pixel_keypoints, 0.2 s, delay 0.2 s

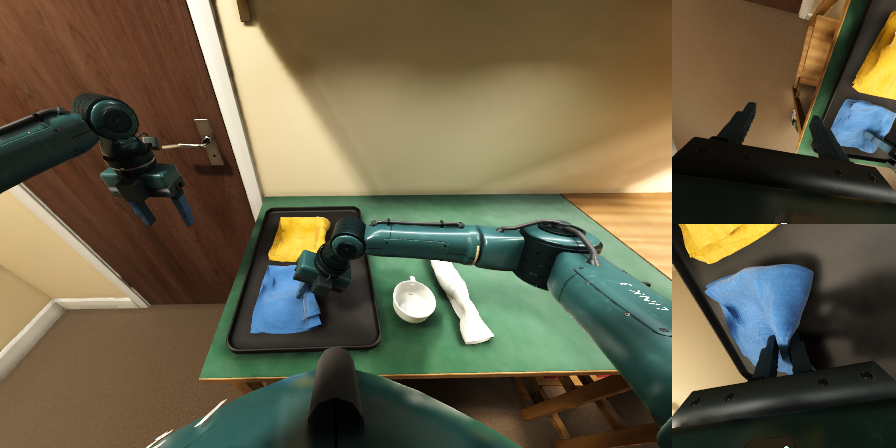R -71 164 539, -46 66 59, 89 35 30, 17. L -360 -11 498, -2 75 66, 100 2 0, 75. Base. Head 0 42. Camera 1309, 0 -74 -67

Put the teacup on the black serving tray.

R495558495464599495481606498 L303416501 B500500500 E501500
